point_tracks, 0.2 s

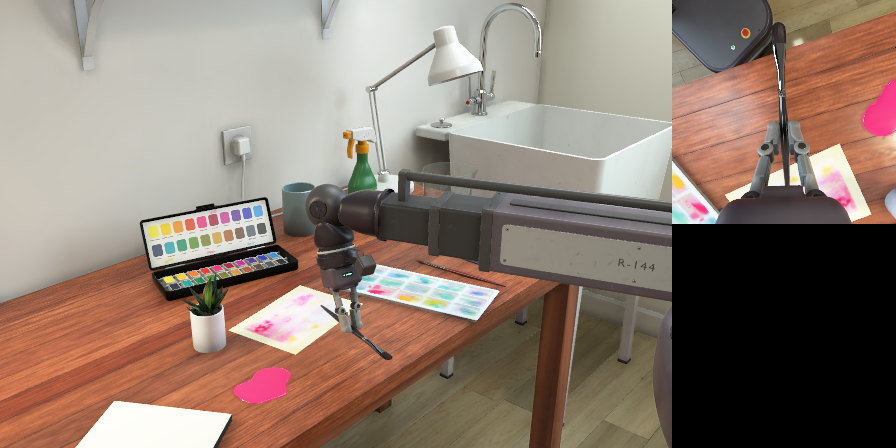R 25 163 1142, 20 98 6, -85 20 -49, 8. Camera 613, -2 -93 -36
0: (335.6, 251.1, 1.135)
1: (357.3, 320.6, 1.149)
2: (342.8, 325.2, 1.135)

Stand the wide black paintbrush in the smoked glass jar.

0: (335.6, 235.1, 1.125)
1: (356.7, 305.6, 1.139)
2: (343.3, 309.8, 1.126)
